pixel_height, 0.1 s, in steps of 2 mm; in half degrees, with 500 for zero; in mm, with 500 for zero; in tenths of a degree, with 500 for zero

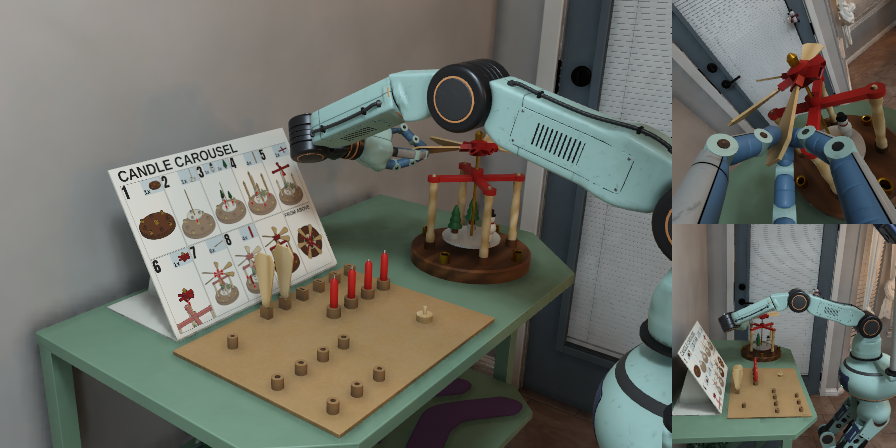R 174 382 1450, 87 20 45, 9 83 -55, 1, tips 0 -11 146, 6 4 145, -6 4 146. Base. Camera 1436, 1 35 94, 100 -2 0

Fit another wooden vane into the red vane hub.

R419150528501502499499t500510495i488493492m512492492
